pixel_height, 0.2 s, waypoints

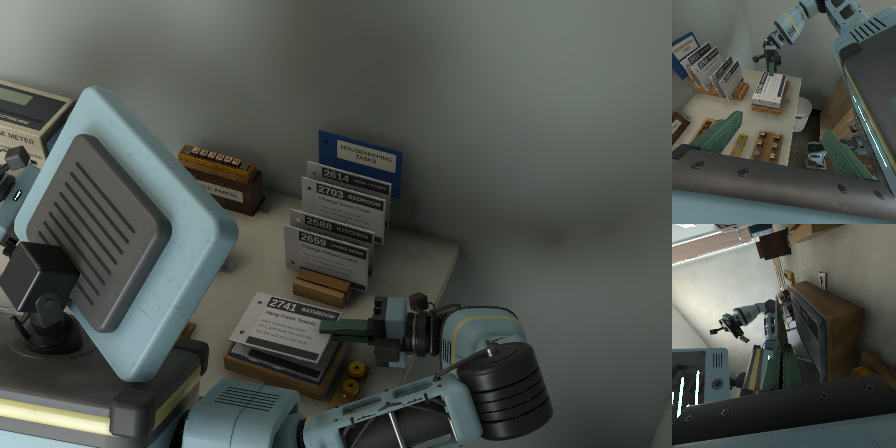R -9 1213 967, -99 9 13, 9 100 -4, 2. L -361 1040 988, 82 54 -18, -31 14 -94, 110. Base. Camera 1295, 0 71 70, 100 0 0

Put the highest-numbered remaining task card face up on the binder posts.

R327334068500500500499 L080240255500500500500 B500500500
